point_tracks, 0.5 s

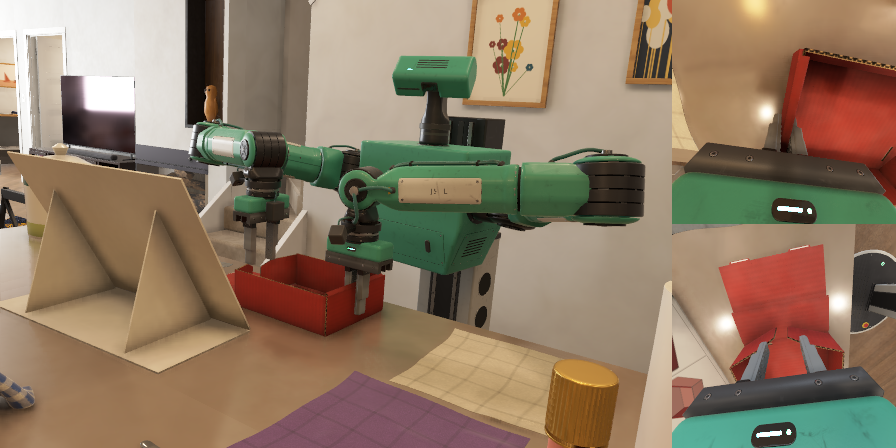R -150 63 1109, -6 98 19, 60 -12 79, 46. L 34 144 981, -6 98 19, -80 -16 58, 9. Base. Camera 1286, 6 -98 -20
0: (261.6, 194.7, 1.085)
1: (247.7, 257.3, 1.082)
2: (271.0, 251.8, 1.135)
10: (359.0, 238.2, 0.958)
11: (347.6, 302.8, 0.989)
12: (361.0, 306.8, 0.973)
base: (0.000, 0.000, 0.000)

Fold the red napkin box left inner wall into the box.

0: (261.5, 196.1, 1.085)
1: (247.7, 258.7, 1.082)
2: (271.1, 253.0, 1.135)
10: (357.3, 246.1, 0.961)
11: (346.6, 310.2, 0.993)
12: (359.7, 314.3, 0.976)
